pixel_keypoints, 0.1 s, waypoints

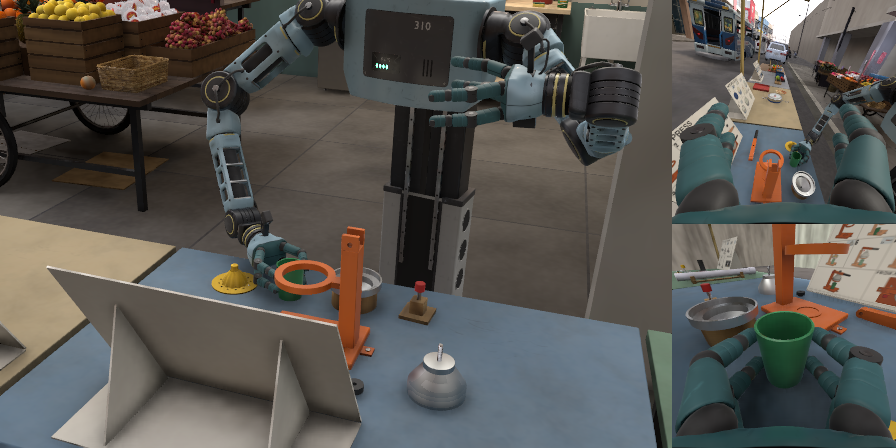R -96 108 1443, 51 50 -69, -85 19 -49, 52, tips 18 -33 131, 19 35 131, -19 32 131, -19 -31 131. L 164 -193 1018, -93 -11 36, 36 -53 77, 112, tips 19 66 131, 19 -66 131, -19 -66 131, -19 66 131. Base. Camera 719, 3 -92 -40

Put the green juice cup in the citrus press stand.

R426530499463573497440581503t500510498i500486498m500488497r500512497 L698307499622276499601328499
